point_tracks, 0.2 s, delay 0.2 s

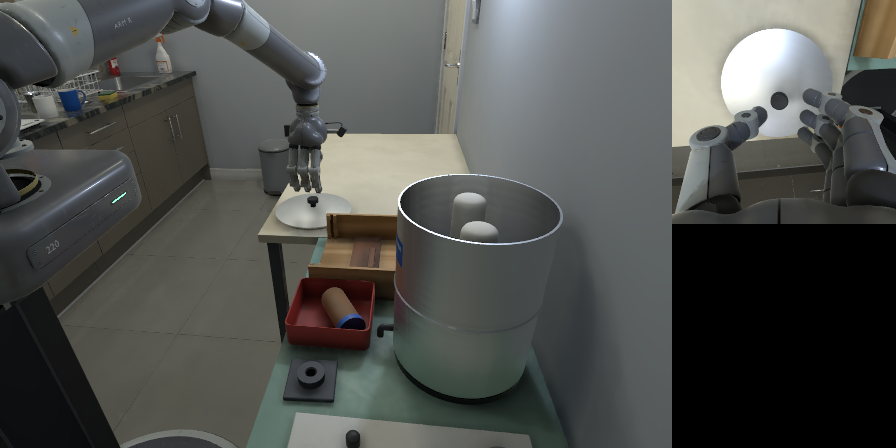R -69 -121 1139, 2 91 42, -23 42 -88, 44, tips 0 -35 176, 30 33 179, 0 32 178, -30 32 178. Base. Camera 547, -4 -87 -49
0: (307.8, 136.1, 1.089)
1: (313.2, 175.7, 1.167)
2: (306.6, 183.2, 1.111)
3: (0.000, -0.035, 0.176)
4: (0.030, 0.033, 0.179)
5: (0.000, 0.032, 0.178)
6: (-0.030, 0.032, 0.178)
base: (0.000, 0.000, 0.000)

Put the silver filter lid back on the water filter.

0: (308.7, 142.6, 1.102)
1: (313.8, 181.5, 1.179)
2: (307.7, 188.7, 1.127)
3: (0.000, -0.031, 0.175)
4: (0.030, 0.030, 0.178)
5: (0.000, 0.030, 0.178)
6: (-0.030, 0.030, 0.178)
